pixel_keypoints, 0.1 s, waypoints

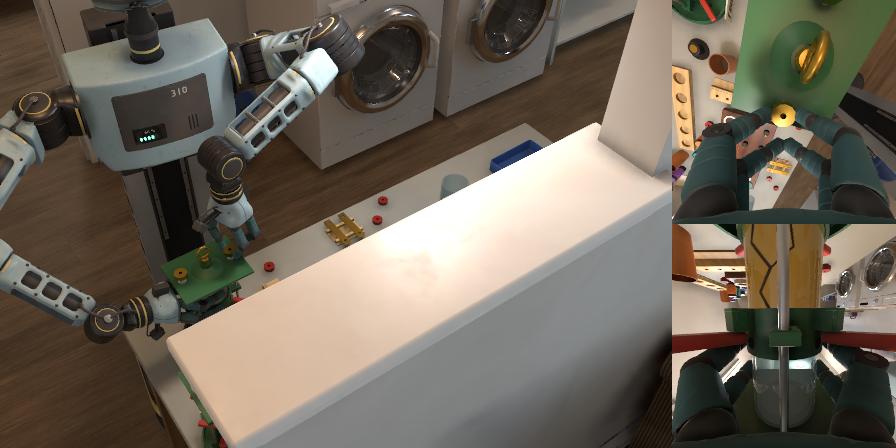R -258 133 1543, 81 -25 52, -56 -58 59, 69, tips 19 -42 131, 19 43 131, -19 38 131, -19 -38 131. L -201 39 1515, 2 70 71, -80 -42 44, 19, tips 18 17 130, 19 -18 131, -19 -6 126, -19 6 127. Base. Camera 1343, -2 -70 -71

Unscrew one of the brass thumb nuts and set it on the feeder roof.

R319624500382613503366579497t499534492i502449482m502453482r502545484 L387462502388526496401526507t501489496i500518493m500504499r500497498 B500500500
